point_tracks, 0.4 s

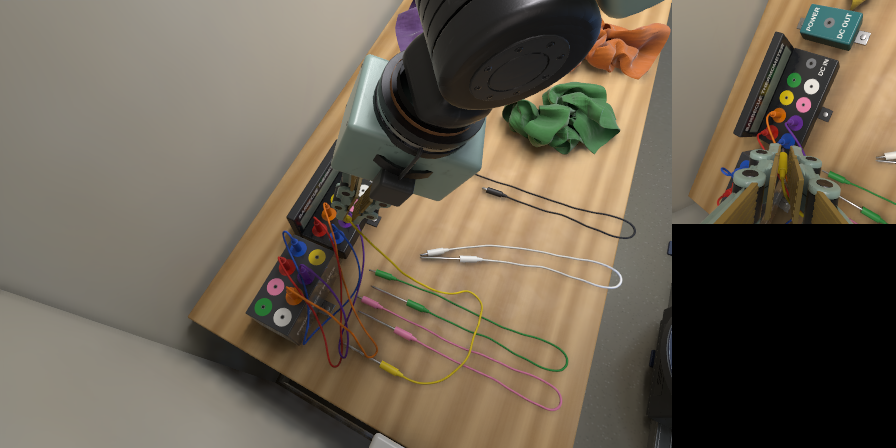R 24 -24 530, -21 30 93, 95 28 12, 10. Base. Camera 615, -14 -48 -87
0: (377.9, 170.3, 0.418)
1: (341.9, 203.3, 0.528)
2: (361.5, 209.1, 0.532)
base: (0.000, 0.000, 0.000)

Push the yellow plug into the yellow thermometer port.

0: (354.5, 107.2, 0.465)
1: (334.4, 164.6, 0.568)
2: (345.3, 170.8, 0.565)
